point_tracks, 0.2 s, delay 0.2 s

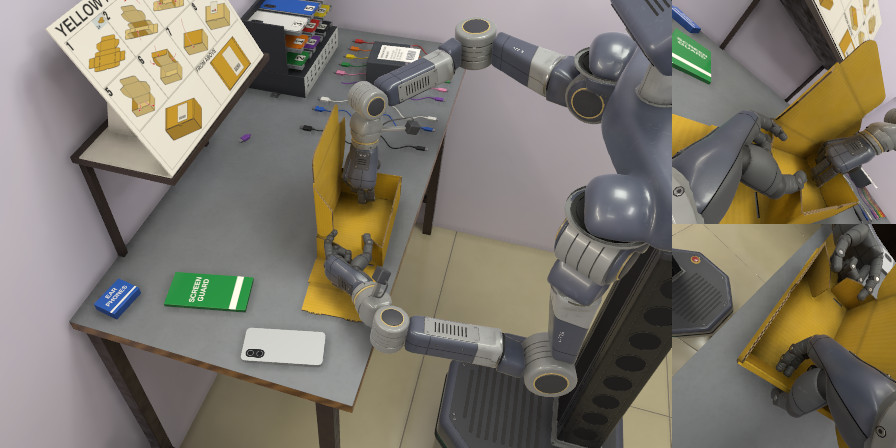R 82 -87 1426, 12 31 94, -22 93 -28, 24, tips 15 28 124, 23 67 125, 7 67 125, -10 40 64, -21 39 58. L 31 32 1270, 21 -65 73, 98 15 -14, 34, tips 24 -15 124, 19 -84 127, 6 -44 64, -10 -43 56, -22 -42 51. Base. Camera 1005, -2 -69 -73
0: (365.8, 166.2, 1.313)
1: (371.4, 178.1, 1.432)
2: (367.7, 194.9, 1.420)
3: (0.015, 0.028, 0.124)
4: (0.023, 0.067, 0.125)
5: (0.007, 0.067, 0.125)
6: (-0.010, 0.040, 0.064)
7: (-0.021, 0.039, 0.058)
10: (338.1, 279.1, 1.182)
11: (362.3, 240.1, 1.266)
12: (337.0, 236.1, 1.274)
13: (0.024, -0.015, 0.124)
14: (0.019, -0.084, 0.127)
15: (0.006, -0.044, 0.064)
16: (-0.010, -0.043, 0.056)
17: (-0.022, -0.042, 0.051)
base: (0.000, 0.000, 0.000)

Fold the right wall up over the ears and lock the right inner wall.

0: (365.5, 167.0, 1.314)
1: (370.2, 183.3, 1.430)
2: (368.5, 191.0, 1.424)
3: (0.019, 0.059, 0.112)
4: (0.022, 0.052, 0.121)
5: (0.005, 0.052, 0.119)
6: (-0.010, 0.041, 0.059)
7: (-0.021, 0.040, 0.054)
10: (337.9, 281.2, 1.189)
11: (362.5, 242.5, 1.272)
12: (336.5, 238.5, 1.281)
13: (0.016, -0.013, 0.124)
14: (0.015, -0.082, 0.126)
15: (0.006, -0.045, 0.064)
17: (-0.021, -0.042, 0.051)
